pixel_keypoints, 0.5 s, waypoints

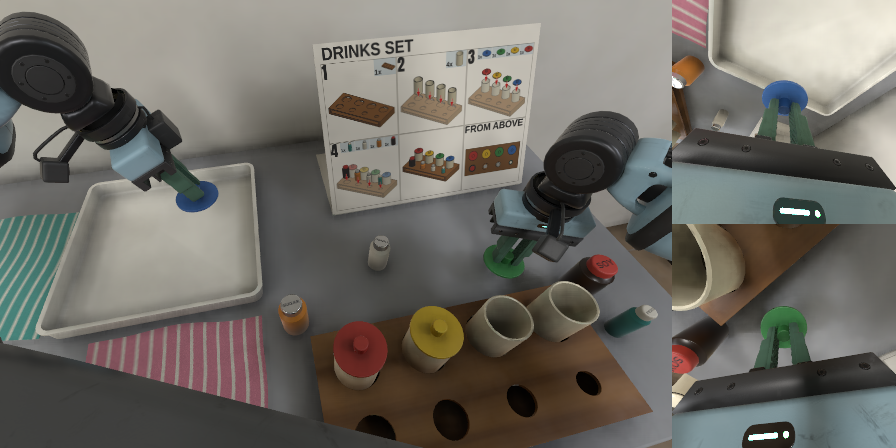R 278 51 507, 0 62 78, -98 -16 12, 16. L -218 -56 472, 28 46 84, -46 -70 54, 17. Base. Head 12 52. Camera 487, 0 -62 -79

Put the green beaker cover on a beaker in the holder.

R749403303707507342683501343 L289359500353433497358454502 B500500500 E500500
